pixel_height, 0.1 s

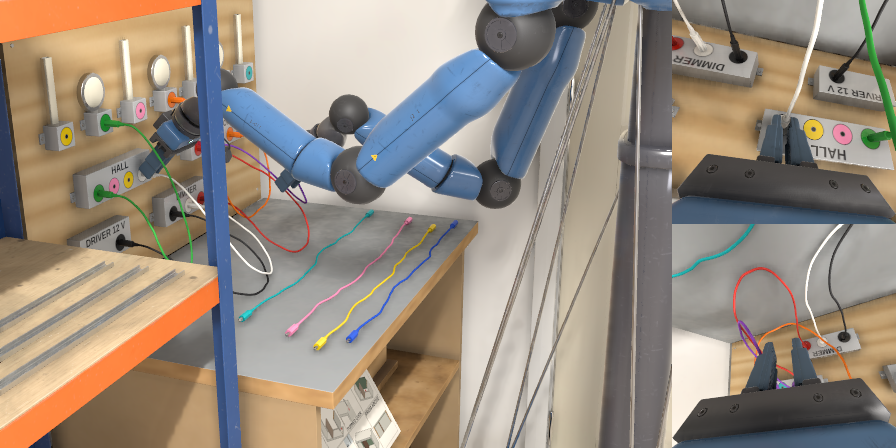R -107 531 1847, -56 71 43, -61 0 -79, 24. L -361 467 1735, -64 72 27, -39 0 -92, 11. Base. Camera 690, -1 32 95, 100 2 0

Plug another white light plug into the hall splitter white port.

R286181158500500500500 L150168222500500500513 B500500500
